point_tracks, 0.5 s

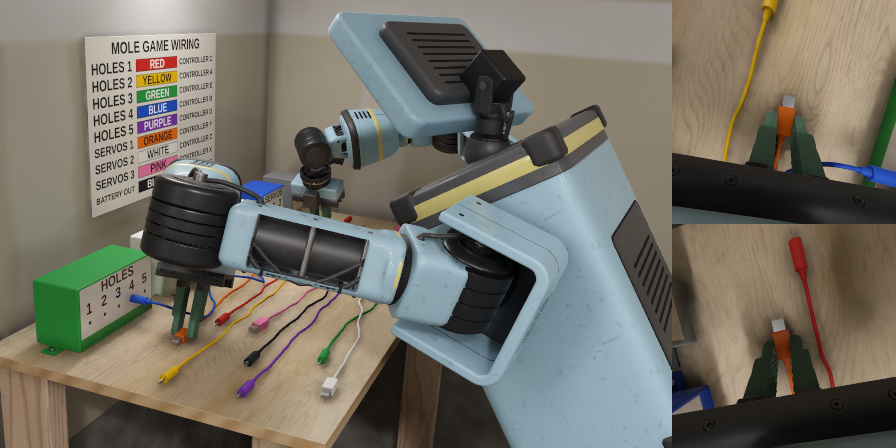R -33 0 1657, 8 78 62, 93 17 -34, 15. L -232 161 1095, -17 98 -8, -96 -15 23, 15. Base. Camera 506, 6 -95 -30
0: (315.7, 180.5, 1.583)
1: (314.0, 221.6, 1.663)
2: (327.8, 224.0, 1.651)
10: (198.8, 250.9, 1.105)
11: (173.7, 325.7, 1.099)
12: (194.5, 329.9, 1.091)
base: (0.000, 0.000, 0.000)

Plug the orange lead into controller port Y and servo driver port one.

0: (315.7, 175.8, 1.580)
1: (317.1, 217.6, 1.657)
2: (325.1, 219.0, 1.651)
10: (198.7, 244.8, 1.102)
11: (177.9, 320.7, 1.094)
12: (189.9, 323.1, 1.090)
